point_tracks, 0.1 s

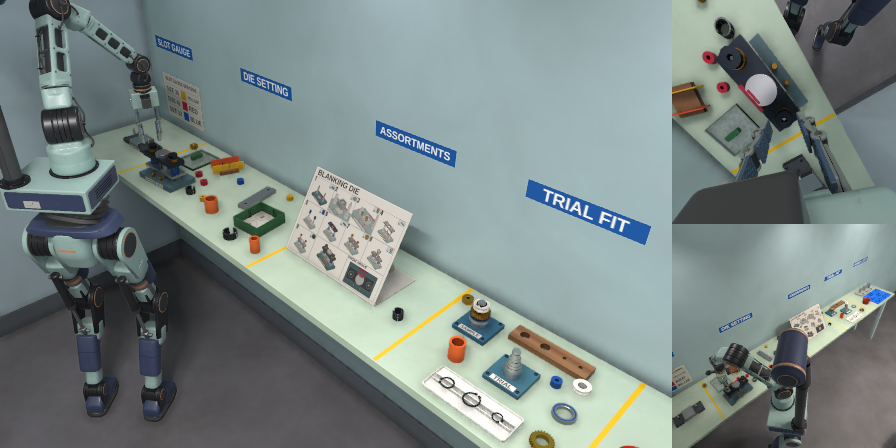R -704 -335 2263, 0 84 54, -91 22 -36, 46. Base. Camera 1089, 0 -85 -53
0: (144.6, 105.0, 2.198)
1: (158.7, 133.5, 2.274)
2: (141.1, 136.5, 2.251)
base: (0.000, 0.000, 0.000)

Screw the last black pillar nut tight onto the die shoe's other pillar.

0: (143.1, 96.0, 2.180)
1: (157.3, 125.0, 2.256)
2: (139.6, 128.0, 2.232)
